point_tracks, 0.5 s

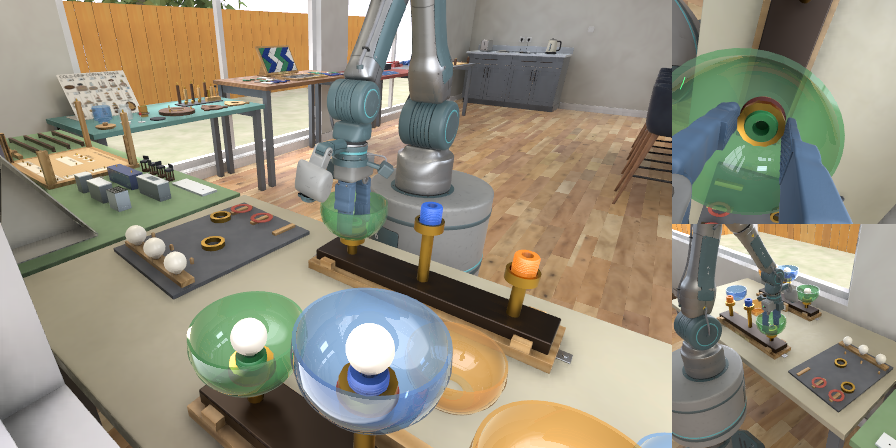R 20 6 820, -5 92 39, -56 30 -77, 54. Base. Camera 484, 1 -90 -44
0: (348.5, 169.0, 0.773)
1: (354.3, 220.4, 0.849)
2: (334.9, 231.4, 0.791)
base: (0.000, 0.000, 0.000)

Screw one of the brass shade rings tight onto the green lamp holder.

0: (345.0, 167.3, 0.783)
1: (354.6, 221.7, 0.843)
2: (324.8, 223.2, 0.824)
